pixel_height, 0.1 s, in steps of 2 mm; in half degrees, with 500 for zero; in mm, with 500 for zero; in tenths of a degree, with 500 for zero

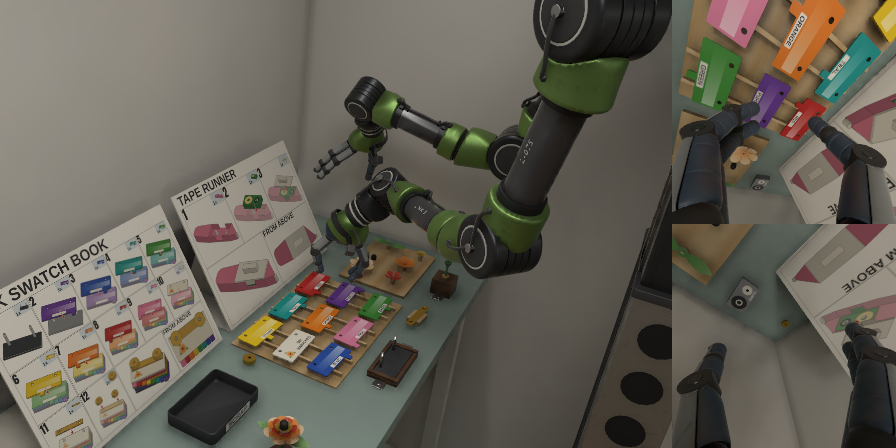R 83 643 1519, -37 90 23, -85 -22 -49, 126, tips 0 -75 146, 12 74 147, -12 74 147. L 72 762 1256, -11 98 14, -99 -11 0, 53, tips 0 36 145, 12 -34 147, -12 -34 147. Base. Camera 1675, 4 46 89, 100 -9 0

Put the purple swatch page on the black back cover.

R345172516t500500500i500500500m500500500 L345268453485540494501t500500500i500500500m500500500 B500500500
